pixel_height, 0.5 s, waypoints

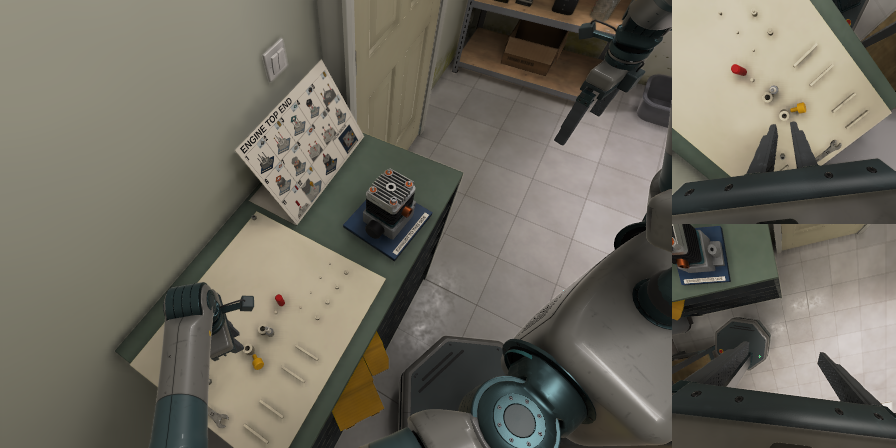R 524 660 647, 0 100 0, 79 0 62, 128. L -293 876 218, 1 100 0, 41 0 -91, 25. Base. Camera 988, -6 86 52, 100 6 0

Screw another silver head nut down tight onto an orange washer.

R579123328500500500500 L202377059499459501500 B500500500
